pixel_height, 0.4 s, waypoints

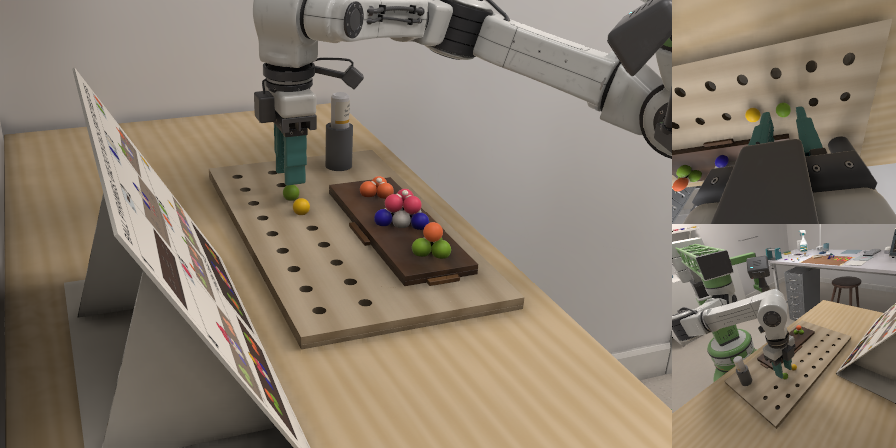R -58 472 1134, 0 100 0, -33 0 95, 35. Camera 532, 1 44 90, 100 -1 0

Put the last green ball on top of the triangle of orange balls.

R290181041500500500500
